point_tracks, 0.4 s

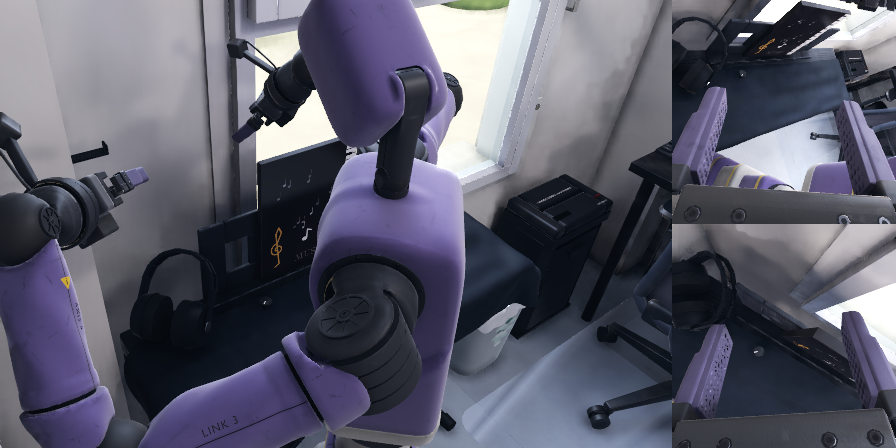R -150 -176 1033, -64 34 69, 28 -73 62, 68. L -257 -36 688, 8 -23 97, 87 -46 -18, 68. Camera 1634, 7 -79 -61
0: (288.7, 85.3, 0.950)
1: (237.7, 136.7, 1.005)
2: (256.8, 104.6, 1.060)
10: (53.2, 214.3, 0.572)
11: (140.8, 173.3, 0.680)
12: (78.7, 209.3, 0.696)

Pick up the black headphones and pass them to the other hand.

0: (249.2, 125.6, 0.969)
1: (210.2, 169.1, 1.048)
2: (239.9, 137.3, 1.092)
10: (55.2, 205.2, 0.601)
11: (139.4, 172.6, 0.712)
12: (80.7, 210.1, 0.726)
